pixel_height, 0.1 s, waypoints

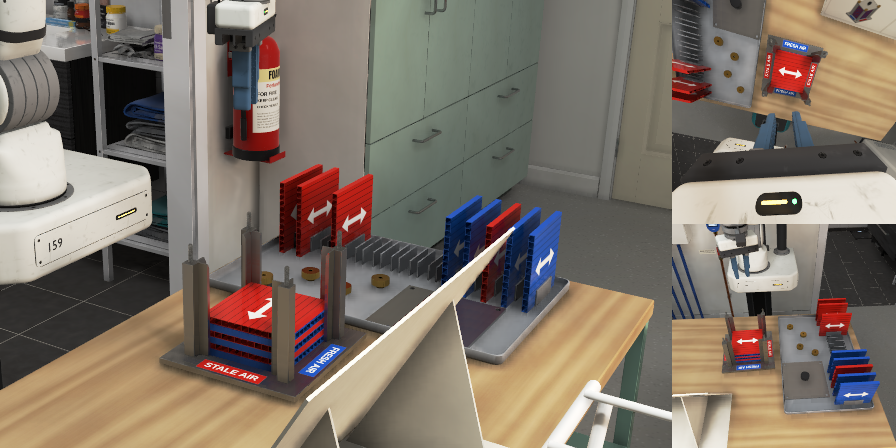R -103 306 1259, -1 100 1, -18 0 -98, 23. Base. Camera 643, 1 35 94, 100 -3 0

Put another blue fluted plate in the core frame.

R260100329499500500500 B499500500
